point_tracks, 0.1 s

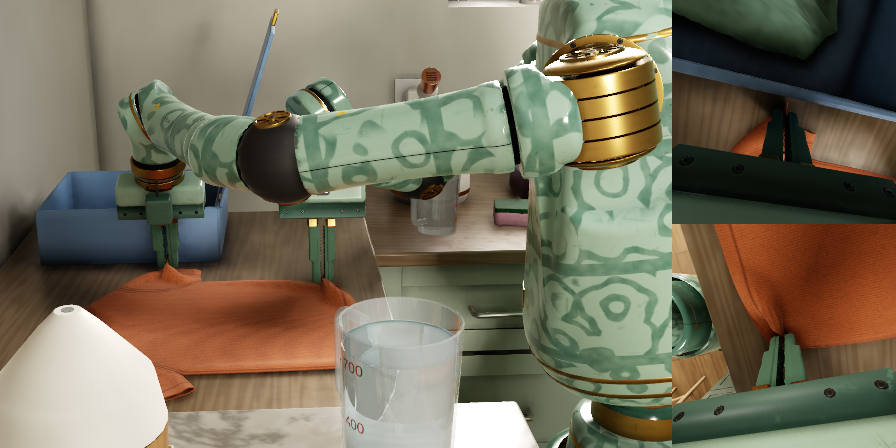R -18 64 1249, 1 100 7, -100 2 -6, 4. L -229 45 1299, -1 86 51, 100 -3 6, 4. Base. Camera 460, 0 -95 -31
0: (320.1, 180.4, 1.241)
1: (330.8, 272.0, 1.250)
2: (312.2, 272.4, 1.249)
10: (158.9, 178.3, 1.237)
11: (175.7, 256.0, 1.300)
12: (157.6, 256.5, 1.298)
base: (0.000, 0.000, 0.000)

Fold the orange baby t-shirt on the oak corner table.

0: (320.2, 176.6, 1.234)
1: (331.9, 268.3, 1.247)
2: (311.6, 268.8, 1.246)
10: (157.7, 169.2, 1.227)
11: (175.6, 247.0, 1.291)
12: (156.2, 247.6, 1.290)
base: (0.000, 0.000, -0.001)
